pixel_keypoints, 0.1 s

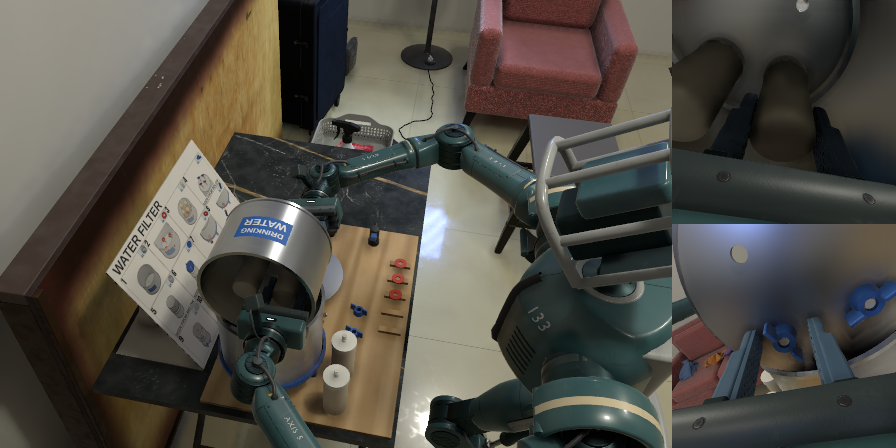R -67 44 1152, -20 66 -72, -96 2 29, 42. L -85 113 1080, 19 -57 80, 98 15 -13, 46. Base. Camera 1836, 3 -73 -69

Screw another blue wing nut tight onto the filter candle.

R478474502471534507459534497 L433666500467596500436589499 B500500500
